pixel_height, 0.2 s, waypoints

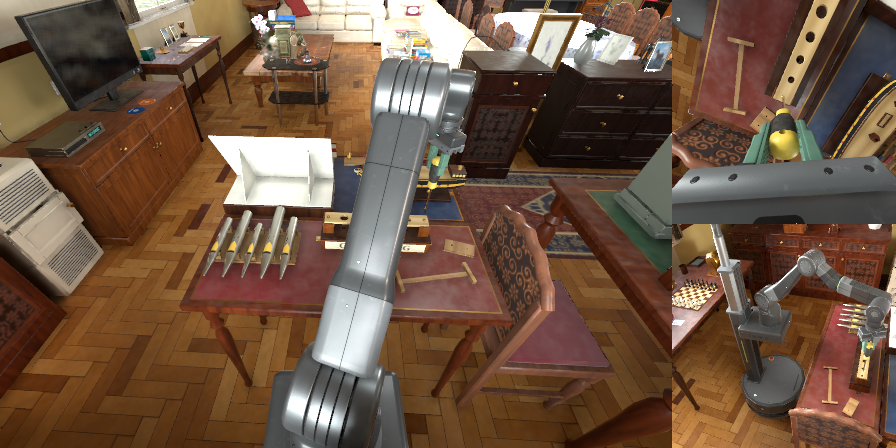R 286 481 750, -1 100 0, -44 0 90, 31. Base. Head 0 43. Camera 796, 0 68 73, 100 0 0

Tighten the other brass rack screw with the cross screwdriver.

R436166316500493500492 B500500500
